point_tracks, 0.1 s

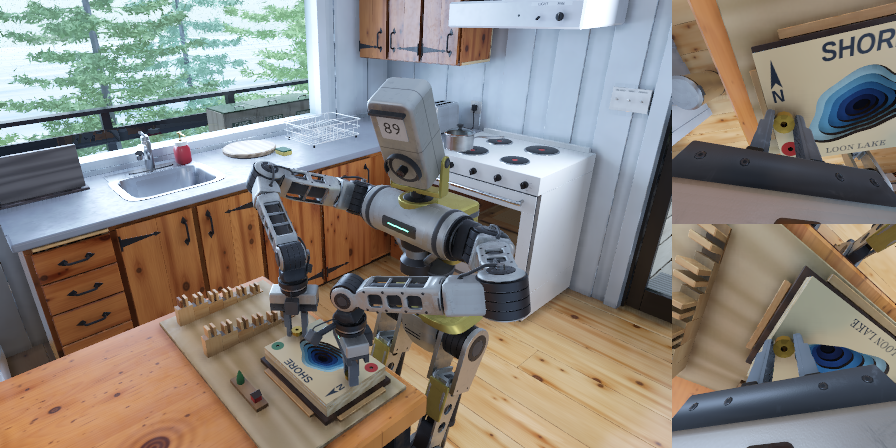R -96 263 1174, 3 91 41, 100 0 -9, 27. L 32 325 1028, 3 91 42, -26 -40 88, 27. Base. Camera 802, -3 -91 -42
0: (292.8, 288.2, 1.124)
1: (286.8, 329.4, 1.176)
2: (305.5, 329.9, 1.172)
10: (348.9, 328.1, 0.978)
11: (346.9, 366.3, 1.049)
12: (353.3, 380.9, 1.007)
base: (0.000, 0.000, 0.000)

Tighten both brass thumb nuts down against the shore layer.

0: (292.9, 288.3, 1.125)
1: (292.9, 328.5, 1.179)
2: (299.4, 331.0, 1.169)
10: (349.4, 328.3, 0.977)
11: (351.3, 370.4, 1.036)
12: (349.6, 376.9, 1.018)
